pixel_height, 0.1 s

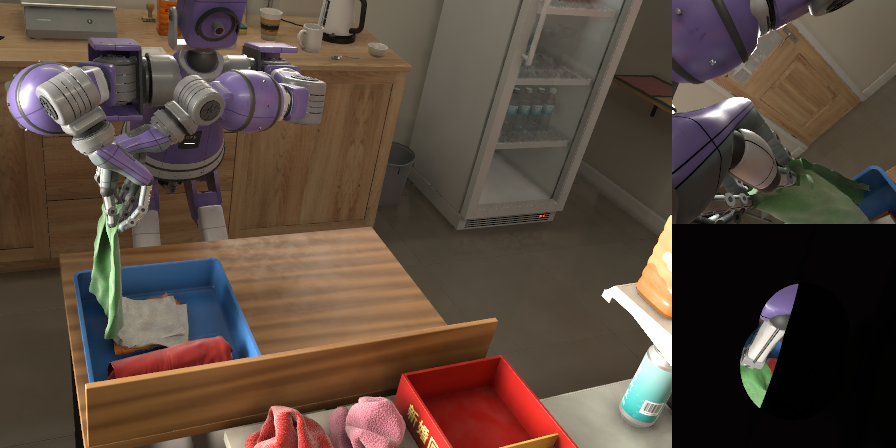R -260 647 986, -8 96 -26, 91 17 38, 0, tips 15 36 126, 22 51 126, 4 51 127, -13 47 121. L -291 648 1065, -13 95 -29, 90 24 37, 0, tips 13 -36 125, 20 -49 125, 4 -50 126, -12 -47 122. Base. Camera 927, 8 52 85, 99 -16 0

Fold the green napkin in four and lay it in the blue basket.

R112219279499500501500t502522492i499491496m500493496r500500500 L106194278499500501500t504481494i499511496m501505497r500500500 B500500500
